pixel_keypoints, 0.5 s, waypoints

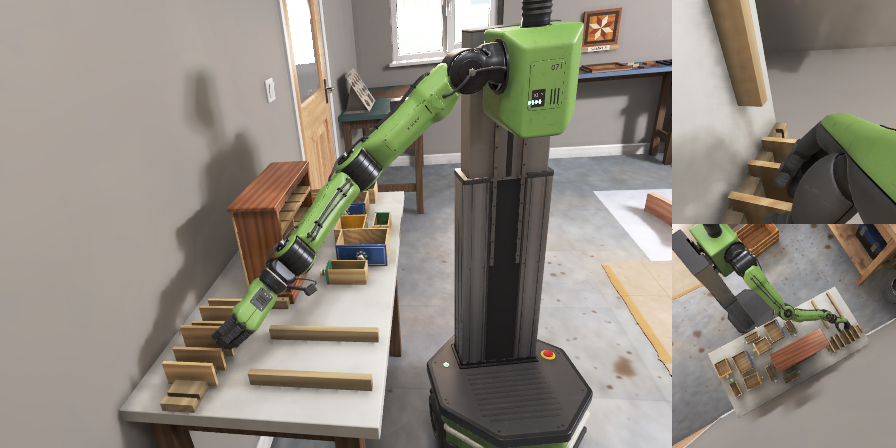R -229 242 969, -68 59 43, -17 44 -88, 24, tips 15 27 125, 21 66 125, 4 66 125, -13 68 122. Base. Camera 663, -11 -90 -42

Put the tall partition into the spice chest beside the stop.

R422629508393662505386679511t500500500i500499500m500501501r500500500 B500500500
